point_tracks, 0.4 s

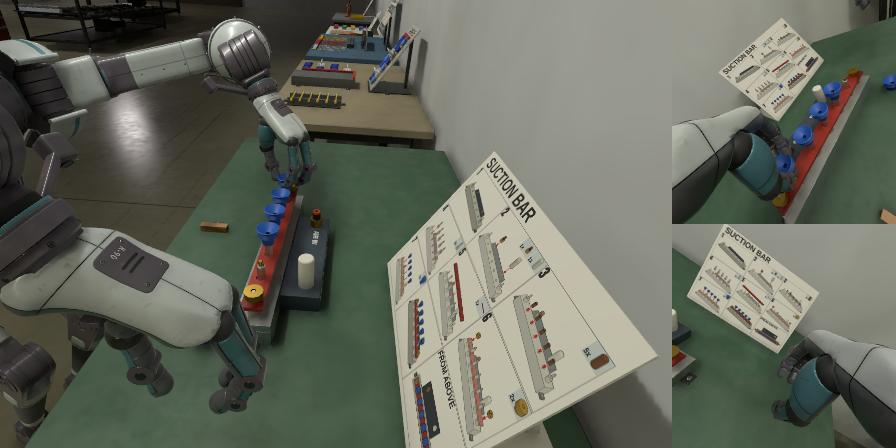R -131 143 344, -5 84 54, 100 7 -2, 38, tips 21 29 153, 34 87 155, 9 87 154. L -111 -102 818, -5 83 55, -83 -34 44, 26, tips 22 -35 153, 34 -78 154, 8 -84 154. Base. Camera 497, 5 -84 -54
0: (166.1, 280.3, 0.279)
1: (160.0, 377.6, 0.345)
2: (222.7, 382.8, 0.344)
3: (0.021, 0.029, 0.153)
4: (0.034, 0.087, 0.155)
5: (0.009, 0.087, 0.154)
10: (282.4, 121.3, 0.752)
11: (275.8, 172.7, 0.828)
12: (292.1, 178.8, 0.807)
13: (0.022, -0.035, 0.153)
14: (0.034, -0.078, 0.154)
15: (0.008, -0.084, 0.154)
base: (0.000, 0.000, 0.000)

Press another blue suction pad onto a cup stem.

4: (0.033, 0.087, 0.155)
10: (282.4, 125.5, 0.756)
11: (278.7, 177.4, 0.829)
12: (289.2, 181.3, 0.816)
13: (0.024, -0.070, 0.139)
14: (0.032, -0.064, 0.149)
15: (0.008, -0.064, 0.146)
